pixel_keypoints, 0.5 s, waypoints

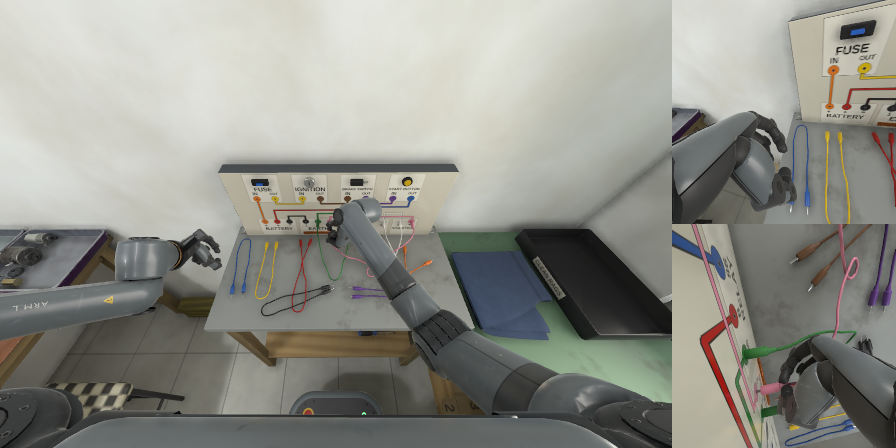R -27 22 806, -70 -17 69, 15 92 37, 0, tips 15 39 108, 24 53 109, 6 45 64, -14 43 57. L -328 95 625, 36 52 77, 57 54 -63, 10, tips 17 -28 107, 26 -65 109, 6 -44 75, -13 -40 67. Base. Head 0 49. Camera 698, 0 -66 -75

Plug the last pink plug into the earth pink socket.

R517517502491503502492510502t504509496i499490494m500500500r500500500 L344518500384553504381545496t500500501i500500500m500500499r500500500 B500500500 E501500
